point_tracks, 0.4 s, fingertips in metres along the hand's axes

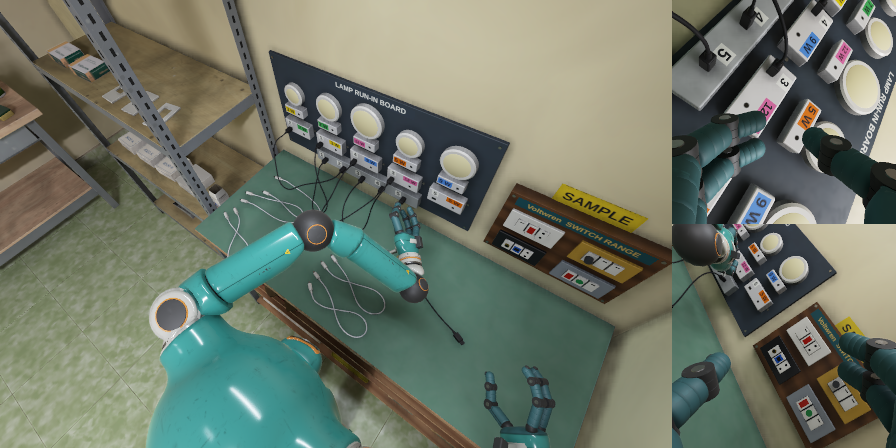R 352 310 683, 1 -87 49, 46 -43 -78, 79, tips 0 -48 146, 12 47 147, -12 48 147. L 189 -39 966, -2 -86 52, -67 -37 -64, 26, tips 0 22 145, 12 -21 146, -12 -21 147. Base. Camera 1024, -7 -55 -83
0: (524.7, 447.5, 0.624)
1: (489.0, 378.3, 0.722)
2: (531.2, 374.4, 0.645)
3 thumb: (0.000, -0.048, 0.146)
4 index: (0.012, 0.047, 0.147)
5 middle: (-0.012, 0.048, 0.147)
10: (406.7, 246.7, 0.904)
11: (396.9, 205.9, 0.951)
12: (405.6, 212.4, 0.981)
13 thumb: (0.000, 0.022, 0.145)
14 index: (0.012, -0.021, 0.146)
15 middle: (-0.012, -0.021, 0.147)
base: (0.000, 0.000, 0.000)

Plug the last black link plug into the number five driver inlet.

0: (524.7, 447.4, 0.625)
1: (489.0, 378.3, 0.722)
2: (531.4, 374.3, 0.645)
4 index: (0.012, 0.048, 0.147)
5 middle: (-0.012, 0.047, 0.146)
10: (405.2, 249.1, 0.899)
11: (395.9, 208.1, 0.947)
12: (404.9, 214.7, 0.976)
15 middle: (-0.012, -0.021, 0.146)
